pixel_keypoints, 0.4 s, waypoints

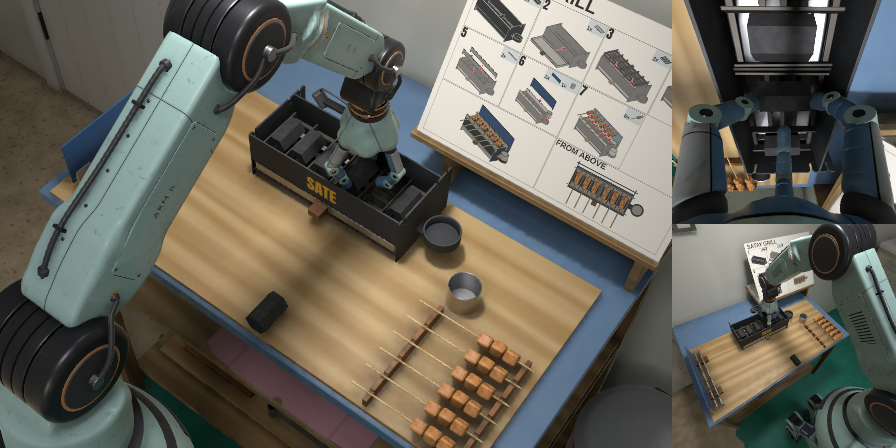R 51 -78 1492, 2 58 81, 92 -33 21, 50, tips 0 -37 147, 33 20 147, -20 12 143. Base. Camera 1242, 0 -60 -80

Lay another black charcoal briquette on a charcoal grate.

R532352503515436504546419502t500510498i491487496m500500500
